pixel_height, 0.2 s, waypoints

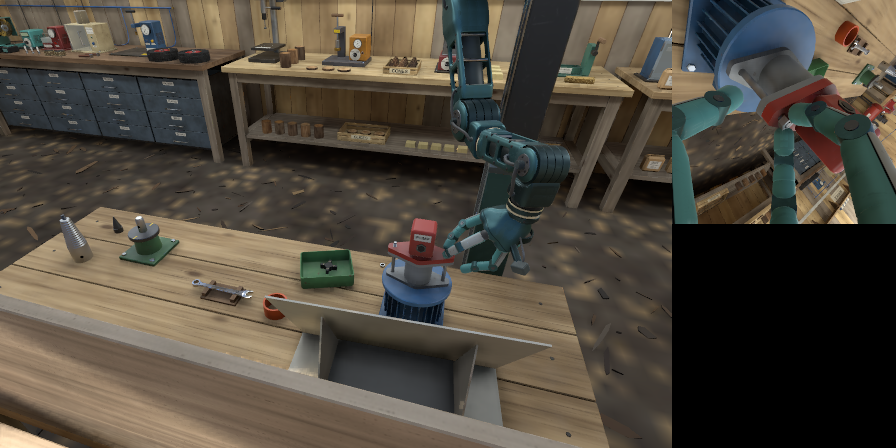R 239 488 611, -65 72 25, -67 -70 26, 34, tips 0 -47 153, 12 7 153, -14 8 154. Base. Camera 692, -1 56 83, 100 1 0

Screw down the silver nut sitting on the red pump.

R451251204500538500485t500500501i496498497m508495496 B500500500
